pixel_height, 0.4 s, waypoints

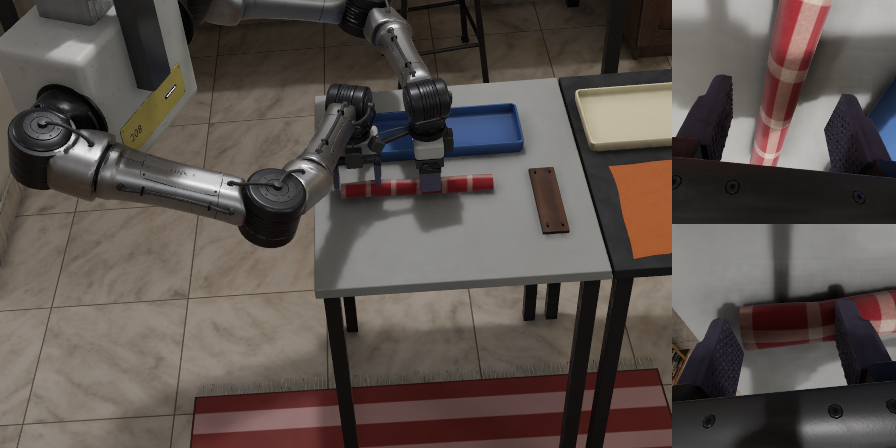R -70 1320 1473, 1 100 -5, 100 -1 1, 70. L 70 1308 1462, 0 100 0, -2 0 100, 70. Base. Camera 1359, -6 70 71, 100 8 0

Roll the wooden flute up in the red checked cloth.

R356177036500500501500 L427171049500502500496 B500500500
